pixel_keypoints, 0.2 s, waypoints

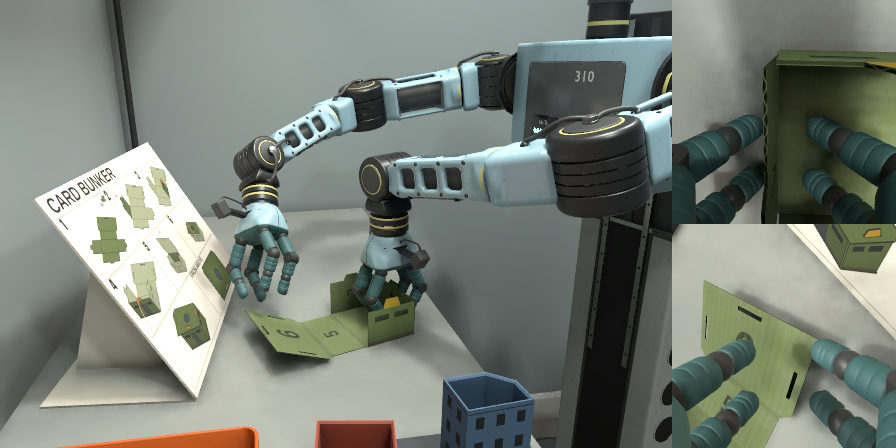R -113 98 825, 8 93 -36, -75 29 60, 32, tips 19 -24 131, 19 24 131, -19 24 131, -19 -24 131. L 87 138 862, 4 95 30, -88 18 -44, 24, tips 19 20 130, 19 -20 131, -19 -21 131, -19 20 130. Base. Camera 1204, -2 -96 -29

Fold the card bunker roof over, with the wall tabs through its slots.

R421513506435616506417626507t500500500i500500500m500501500r500500500 L552529502541638502566626504t500501501i500499500m500500500r500500501 B500500500
